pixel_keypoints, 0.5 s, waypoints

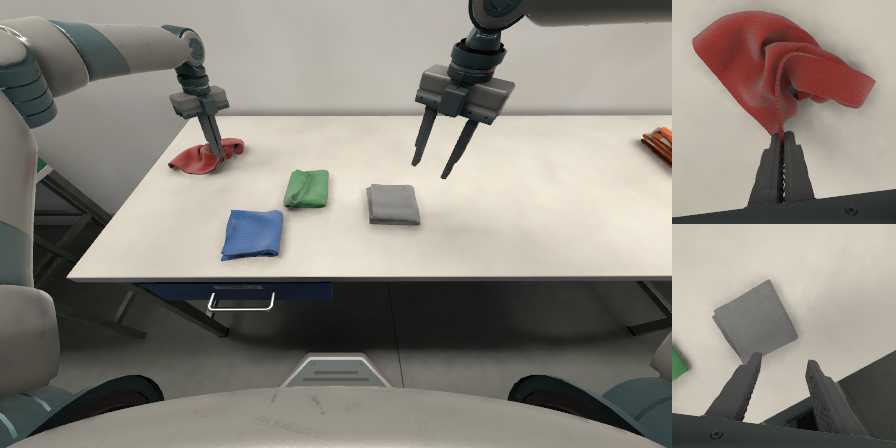R 202 -125 473, 0 61 79, 77 50 -39, 55. L -371 -231 702, -7 68 73, 61 -55 58, 3. Base. Head 0 52. Camera 1288, 0 -61 -79

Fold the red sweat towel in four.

R618324499 L330271328357345360352347370 B500500500
